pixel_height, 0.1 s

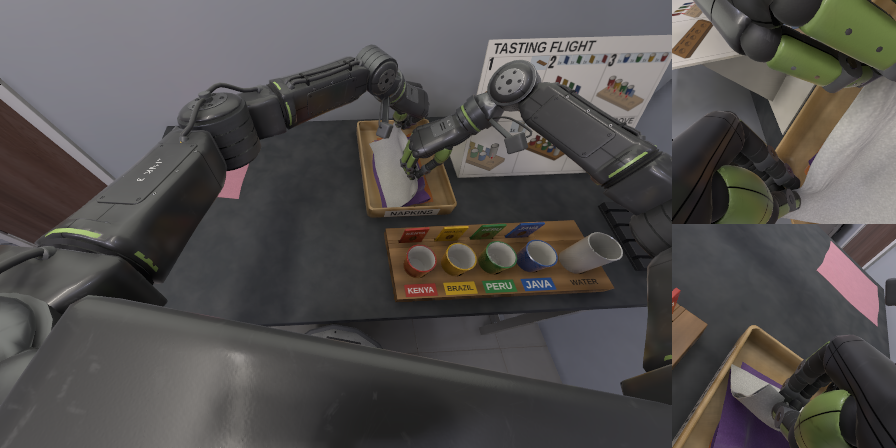R 188 448 385, 0 100 0, -100 0 -4, 0, tips 16 50 120, 16 61 125, 4 56 124, -13 54 122, -27 55 109. L 171 447 554, -2 89 45, -100 0 -4, 0, tips 13 -40 125, 19 -53 126, 4 -50 126, -13 -47 121, -27 -49 109. Base. Head 10 60. Camera 537, 0 87 50, 100 0 0

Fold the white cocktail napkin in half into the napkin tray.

R421176082t504524485i503478491m500493497r500501500l500500500 L404126083500500500500t504478491i500516494m501508496r500500500l500500500 B500500500 E500500
